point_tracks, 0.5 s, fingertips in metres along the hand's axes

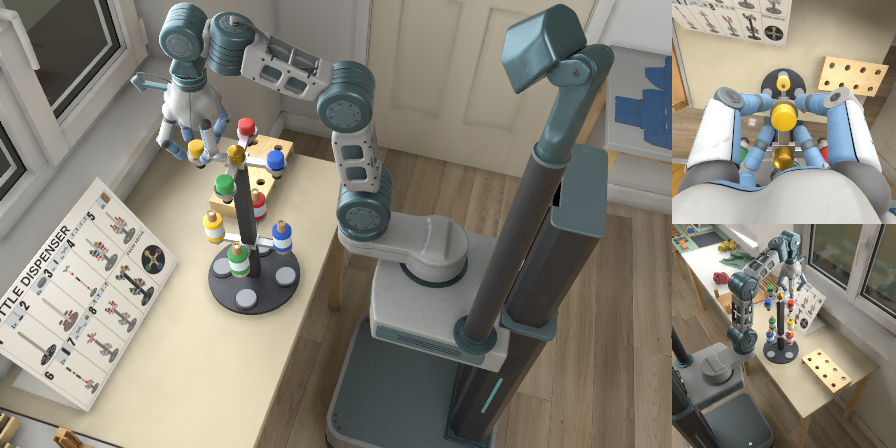R -274 -154 1185, -11 60 79, 81 -41 42, 47, tips 0 -33 157, 33 0 157, 0 33 157, -32 0 157. Base. Camera 1281, 2 -62 -78
0: (190.9, 97.8, 1.090)
1: (180.3, 150.7, 1.170)
2: (211.1, 138.5, 1.199)
3 thumb: (0.000, -0.033, 0.157)
4 index: (0.033, 0.000, 0.157)
5 middle: (0.000, 0.033, 0.157)
6 ring: (-0.032, 0.000, 0.157)
base: (0.000, 0.000, 0.000)

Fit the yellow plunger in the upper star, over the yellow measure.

0: (193.0, 75.7, 1.077)
1: (182.1, 130.7, 1.158)
2: (213.2, 118.8, 1.186)
4 index: (0.034, 0.000, 0.157)
6 ring: (-0.033, 0.000, 0.157)
